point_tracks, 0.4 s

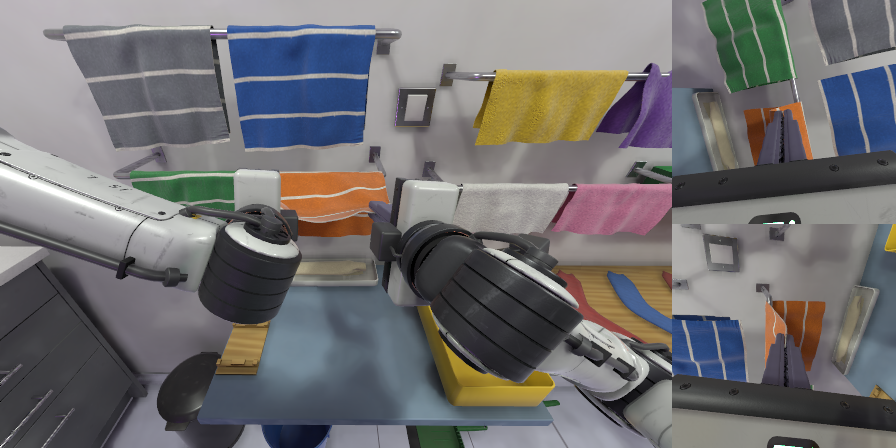R 66 -22 401, -13 -29 95, -7 96 29, 2. L -126 -39 431, -24 -29 93, 8 -96 -28, 3. Base. Head 0 32. Camera 574, 0 -85 -53
0: (406.8, 234.3, 0.288)
1: (377.3, 202.3, 0.398)
2: (375.7, 215.9, 0.405)
10: (258.8, 219.4, 0.319)
11: (261.6, 193.5, 0.427)
12: (261.7, 206.5, 0.434)
base: (0.000, 0.000, 0.000)
head: (-0.001, 0.557)

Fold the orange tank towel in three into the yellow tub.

0: (419.6, 216.6, 0.252)
1: (387.1, 193.0, 0.367)
2: (384.7, 209.9, 0.372)
10: (258.7, 197.7, 0.295)
11: (266.4, 181.6, 0.407)
12: (265.7, 195.9, 0.412)
